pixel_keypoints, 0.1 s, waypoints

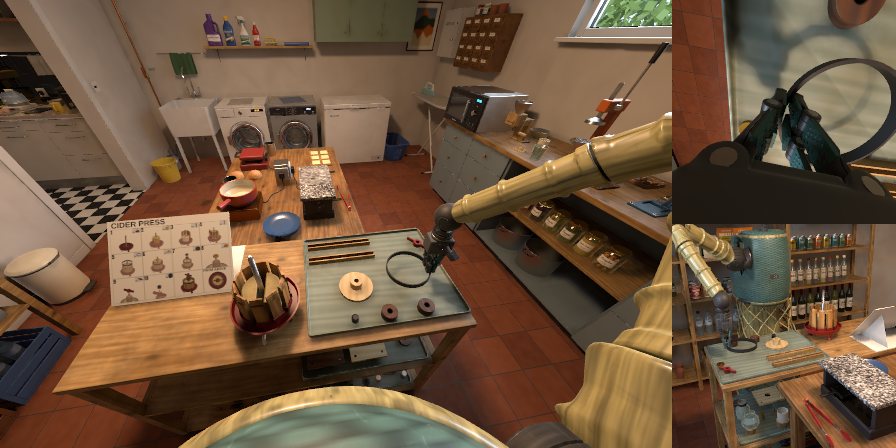R 351 154 842, 1 76 65, -100 2 -1, 7. Base. Head -8 40. Camera 738, 0 -77 -64

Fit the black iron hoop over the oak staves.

R600493394591533404587532404 B500500500 E501500
